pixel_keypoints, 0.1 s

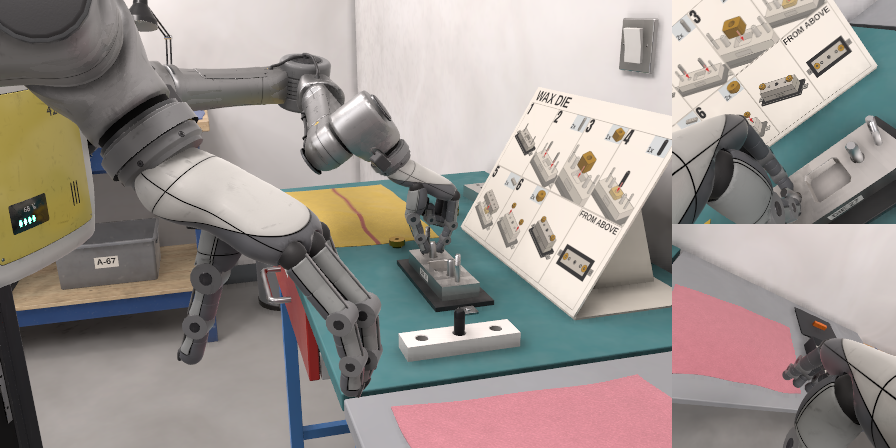R -42 87 472, 4 95 31, 96 5 -28, 104, tips 9 -10 133, 25 112 135, 7 113 135, -11 113 131. L 157 33 1107, 4 95 31, -98 9 -17, 1, tips 17 -38 134, 17 -61 135, 7 -49 68, -11 -46 60. Base. Camera 1278, -4 -95 -31

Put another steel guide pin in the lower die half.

R425436500 L596422500587530500602528500t500501500i500499500m500501500r500501500 B500500500
